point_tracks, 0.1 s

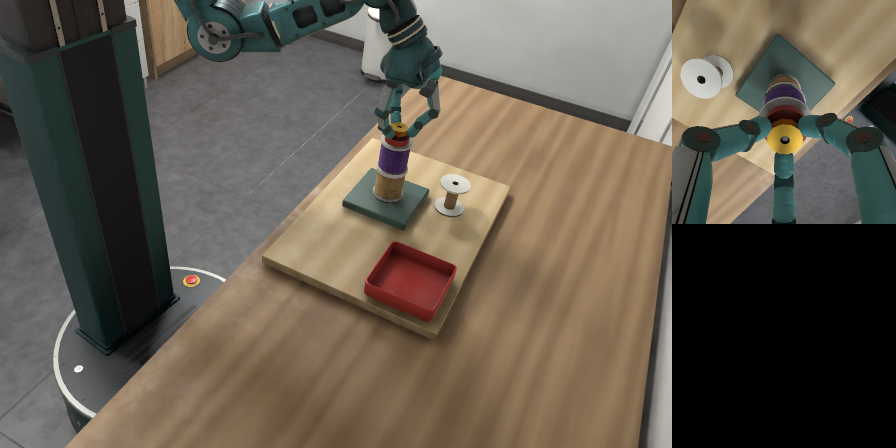R 113 -173 1021, -9 75 65, -94 -28 20, 28, tips 0 -22 153, 20 12 154, -19 11 153. Base. Camera 1520, 9 -75 -65
0: (410.8, 60.6, 0.943)
1: (412.4, 127.9, 1.016)
2: (386.0, 121.2, 1.026)
3: (0.000, -0.022, 0.153)
4: (0.020, 0.012, 0.154)
5: (-0.019, 0.011, 0.153)
base: (0.000, 0.000, 0.000)

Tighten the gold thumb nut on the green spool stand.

0: (410.6, 61.2, 0.943)
1: (406.2, 128.4, 1.015)
2: (391.8, 121.7, 1.028)
3: (0.000, -0.006, 0.146)
4: (0.002, 0.001, 0.142)
5: (-0.002, 0.001, 0.143)
